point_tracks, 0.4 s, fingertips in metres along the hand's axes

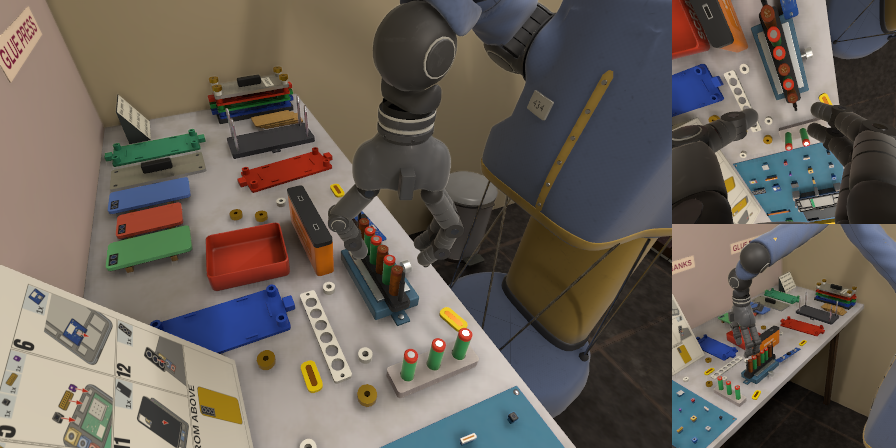R 77 34 535, 2 75 66, 100 -2 -1, 66, tips 0 -45 172, 15 43 174, -15 43 174. Camera 530, -2 -75 -66
0: (398.9, 174.9, 0.456)
1: (359.9, 247.9, 0.536)
2: (422.1, 247.0, 0.535)
3 thumb: (0.000, -0.045, 0.172)
4 index: (0.015, 0.043, 0.174)
5 middle: (-0.015, 0.043, 0.174)

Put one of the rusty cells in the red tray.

0: (406.4, 191.0, 0.479)
1: (368.5, 258.1, 0.559)
2: (428.6, 258.3, 0.556)
3 thumb: (0.000, -0.045, 0.173)
